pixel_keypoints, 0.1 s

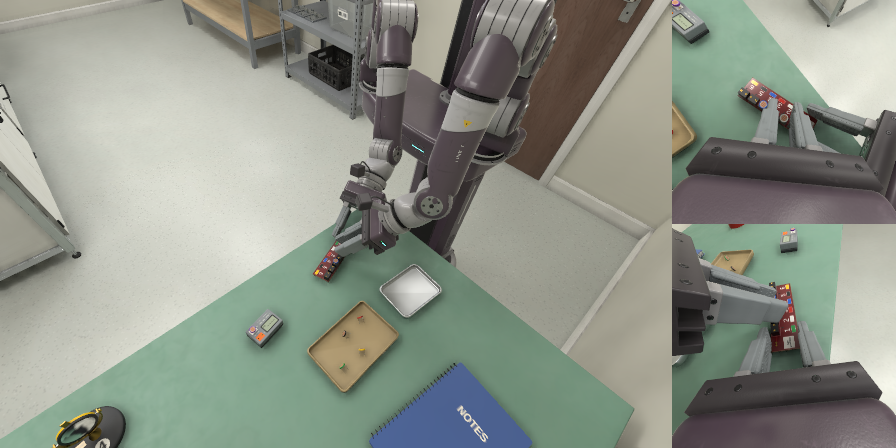R 24 29 775, -42 90 -11, -88 -37 30, 39. L 15 45 730, -72 41 56, 7 -76 65, 20. Camera 628, 2 -65 -76

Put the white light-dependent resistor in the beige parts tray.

R530451507519527511500515508 L550498506
